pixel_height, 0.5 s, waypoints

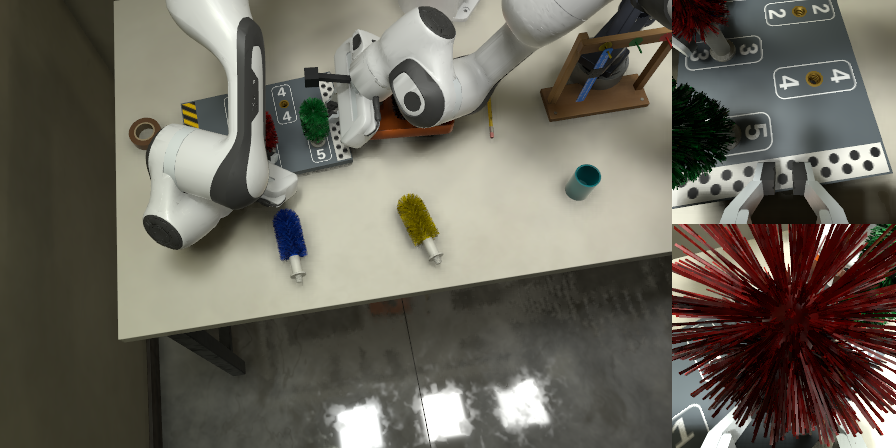R -191 961 519, 39 54 75, 89 0 -46, 33. L -58 972 614, -62 79 -5, -7 0 100, 14. Camera 1013, -5 93 37, 100 6 0

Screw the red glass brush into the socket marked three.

R265150052500444501482 L334111035500499501500
